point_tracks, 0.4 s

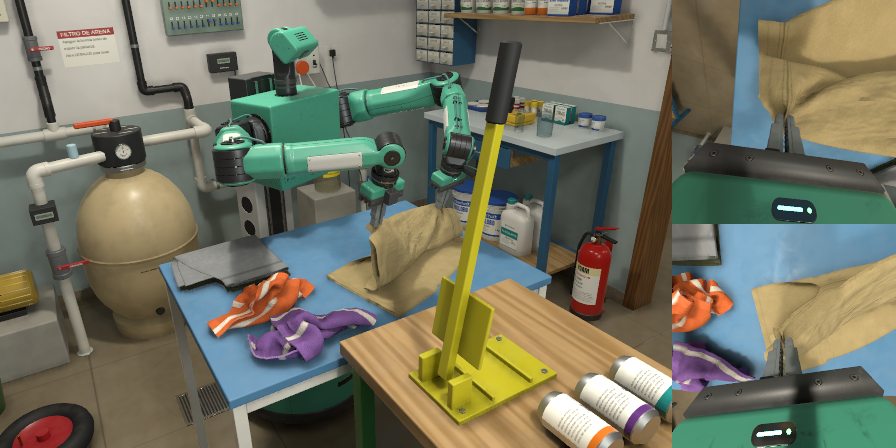R 106 -8 1406, -10 81 57, 79 -29 55, 5. L 325 -63 1673, -13 78 61, -78 30 -55, 4. Base. Camera 1586, -5 -91 -41
0: (382.6, 180.8, 1.337)
1: (371.9, 221.4, 1.399)
2: (378.9, 218.7, 1.413)
10: (449.4, 170.5, 1.600)
11: (436.7, 204.0, 1.667)
12: (441.8, 201.9, 1.680)
base: (0.000, 0.000, 0.000)

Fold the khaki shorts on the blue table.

0: (370.5, 164.9, 1.354)
1: (358.5, 203.2, 1.424)
2: (364.2, 201.2, 1.435)
10: (444.3, 165.3, 1.611)
11: (429.4, 196.4, 1.685)
12: (433.8, 194.7, 1.696)
